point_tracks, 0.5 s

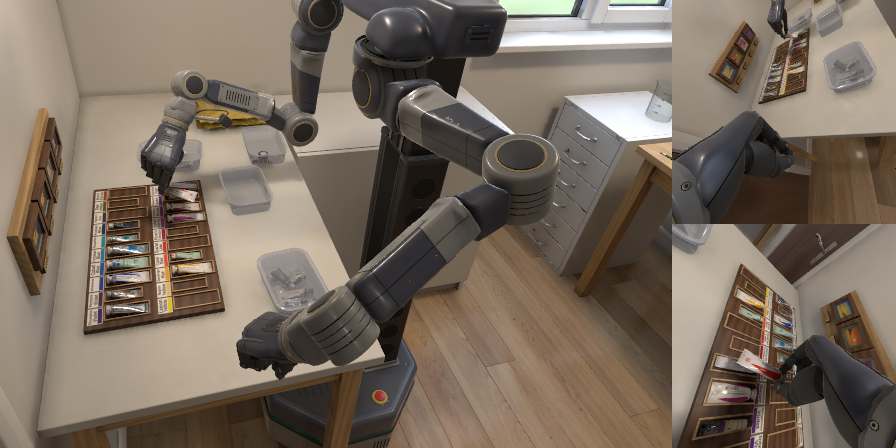R -395 -86 1181, -33 75 58, -10 58 -81, 1, tips 15 36 124, 16 59 125, 7 45 63, -10 43 56, -22 42 51. L -88 213 764, -9 77 63, 74 47 -48, 0, tips 14 -39 125, 18 -50 125, 7 -43 73, -10 -41 65, -21 -39 59. Base. Camera 804, 9 -77 -63
0: (170.9, 142.1, 1.112)
1: (164.8, 183.4, 1.189)
2: (161.5, 188.1, 1.173)
3: (0.015, 0.036, 0.124)
4: (0.016, 0.059, 0.125)
5: (0.007, 0.045, 0.063)
6: (-0.010, 0.043, 0.056)
7: (-0.022, 0.042, 0.051)
10: (277.4, 312.4, 0.689)
11: (280.4, 370.2, 0.760)
12: (271.1, 362.1, 0.769)
13: (0.014, -0.039, 0.125)
14: (0.018, -0.050, 0.125)
15: (0.007, -0.043, 0.073)
16: (-0.010, -0.041, 0.065)
17: (-0.021, -0.039, 0.059)
base: (0.000, 0.000, 0.000)

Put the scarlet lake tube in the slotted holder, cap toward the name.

0: (179.1, 179.7, 1.068)
1: (169.5, 224.0, 1.134)
2: (170.9, 229.3, 1.119)
3: (0.016, 0.051, 0.119)
4: (0.018, 0.045, 0.120)
5: (0.006, 0.045, 0.063)
6: (-0.011, 0.043, 0.057)
7: (-0.022, 0.041, 0.051)
10: (277.3, 312.3, 0.689)
11: (280.4, 370.2, 0.760)
12: (271.0, 361.9, 0.769)
13: (0.014, -0.043, 0.124)
14: (0.017, -0.052, 0.125)
